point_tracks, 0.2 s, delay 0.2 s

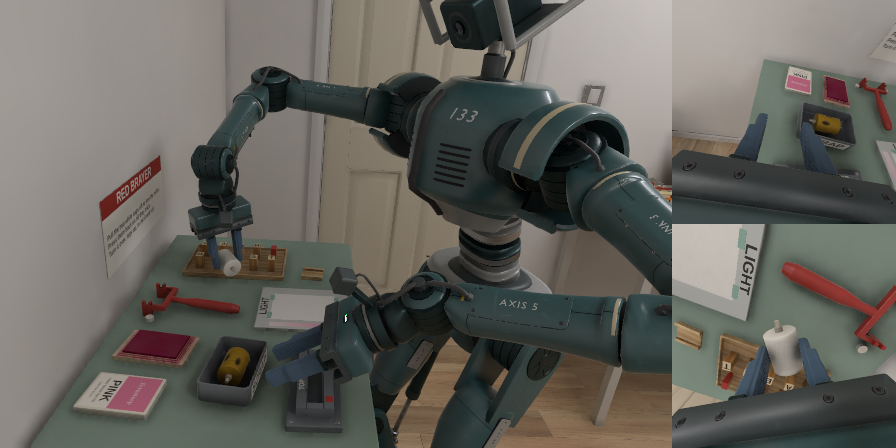R -221 70 980, 1 87 49, -83 28 -48, 37. L -72 180 625, -89 40 20, 4 -36 93, 42. Base. Camera 520, 7 -93 -37
0: (218.3, 204.8, 0.920)
1: (239.0, 253.0, 0.993)
2: (212.8, 261.9, 0.966)
10: (363.2, 328.7, 0.601)
11: (282.8, 347.7, 0.654)
12: (275.6, 378.0, 0.597)
base: (0.000, 0.000, 0.000)

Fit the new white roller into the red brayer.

0: (185.0, 206.1, 0.897)
1: (205.7, 260.5, 0.955)
2: (178.8, 264.0, 0.942)
10: (363.1, 328.8, 0.601)
11: (282.8, 347.8, 0.654)
12: (275.5, 378.1, 0.597)
